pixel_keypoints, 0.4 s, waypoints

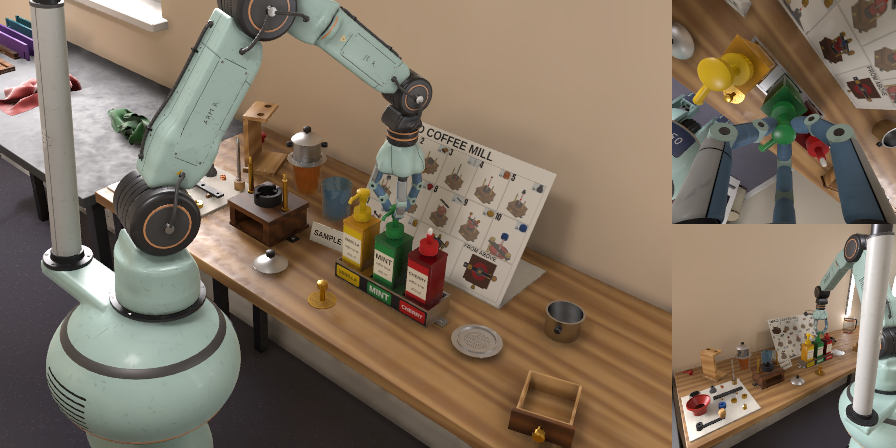R 121 -32 1601, -3 84 53, 90 26 -36, 20, tips 0 -18 145, 15 9 145, -16 10 145. Base. Camera 1036, 3 -85 -53

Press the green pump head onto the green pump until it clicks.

R564389497549465498570473497t500529481i464478470m536479470 B500500500
